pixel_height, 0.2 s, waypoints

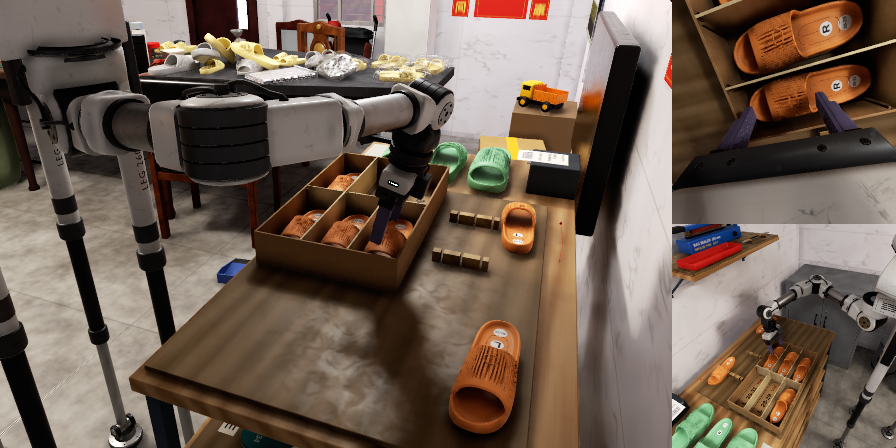R 88 420 809, -23 97 10, 40 0 91, 83. Base. Camera 513, 0 46 89, 100 0 0

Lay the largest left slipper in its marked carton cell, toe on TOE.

R392216119502525502502
